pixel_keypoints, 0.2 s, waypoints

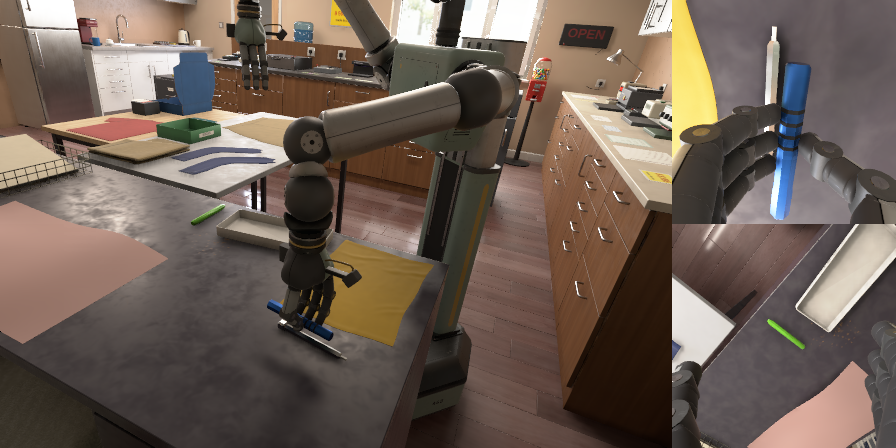R -230 -389 1045, -8 89 44, 38 44 -82, 126, tips 0 -75 145, 23 74 147, 0 74 147, -23 74 147. L -55 165 690, -6 89 46, -54 35 -76, 13, tips 0 19 145, 23 -10 147, 0 -11 146, -23 -12 147. Base. Camera 527, 8 -89 -44

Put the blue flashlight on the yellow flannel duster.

R413210501409279501420289501 L486533559480618563486610547t500490497i500505498m500503499r500505498 B500500500
